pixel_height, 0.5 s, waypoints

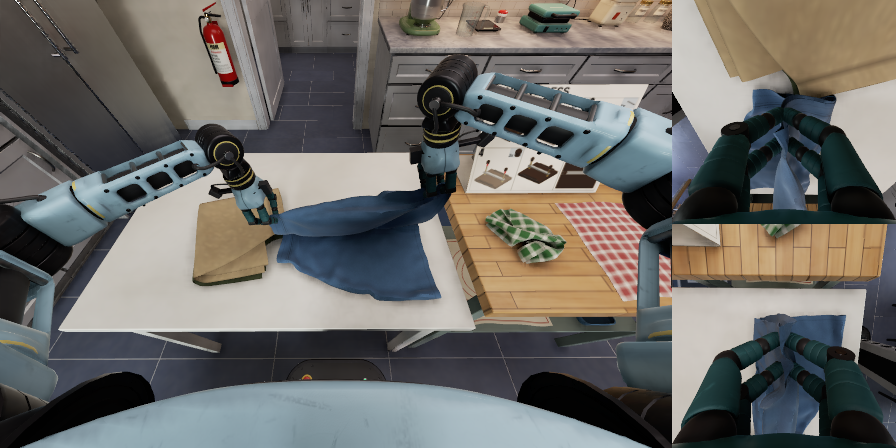R 223 371 362, 26 97 0, 2 -1 -100, 0, tips 19 -9 129, 19 6 128, -19 9 129, -19 -7 129. L -178 474 356, 17 99 -1, 0 1 100, 0, tips 19 4 131, 19 -5 132, -19 -7 129, -19 8 129. Base. Head 0 54. Camera 611, 0 82 58, 100 0 0

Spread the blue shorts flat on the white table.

R431181240500500500500t500521488i500471480m500469480r500531479 L269211137500500500500t500474483i500537471m500532478r500468478 B481500500 E499500
